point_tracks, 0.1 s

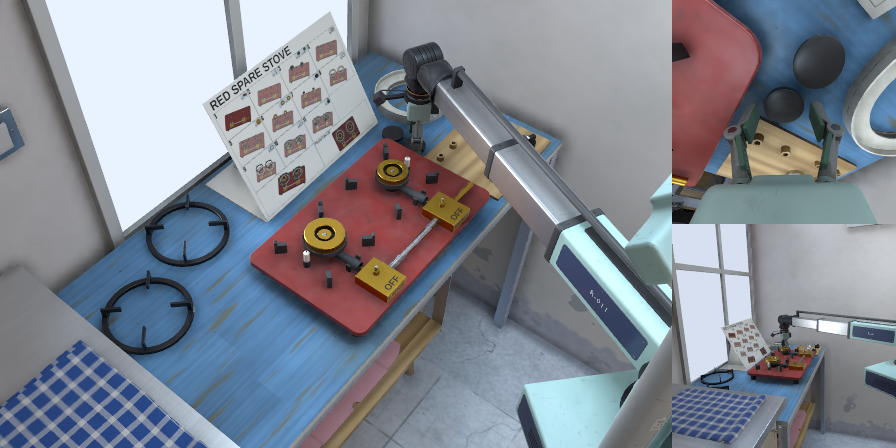R 190 -204 1787, 0 66 75, 4 -75 66, 65. Base. Camera 1241, 0 -66 -75
0: (418.2, 99.0, 1.697)
1: (414.7, 150.3, 1.759)
2: (413.6, 126.5, 1.815)
base: (0.000, 0.000, 0.000)

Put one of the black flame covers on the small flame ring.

0: (417.8, 102.2, 1.704)
1: (414.3, 153.2, 1.766)
2: (413.2, 129.4, 1.822)
